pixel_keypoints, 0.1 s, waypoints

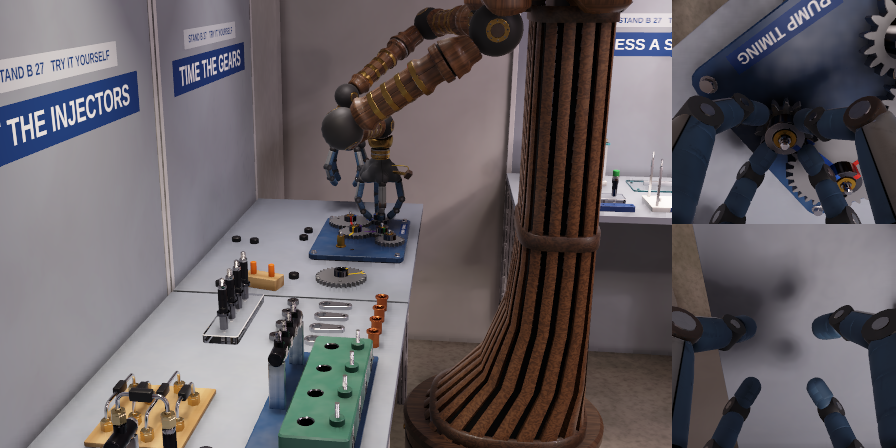R 36 -155 2717, 0 96 29, -80 17 -57, 78, tips 0 -48 179, 49 0 179, 0 49 179, -48 0 179. L 138 -33 2508, 0 96 29, 7 29 -96, 30, tips 0 26 176, 33 0 179, 0 -24 176, -33 1 180. Base. Camera 742, 0 -96 -29

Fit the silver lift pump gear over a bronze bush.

R510380500521428500498434500t500500500i500500500m500500500r500500500 L543429500543486503541482498t500480488i462499476m500529481r538499476 B500500500
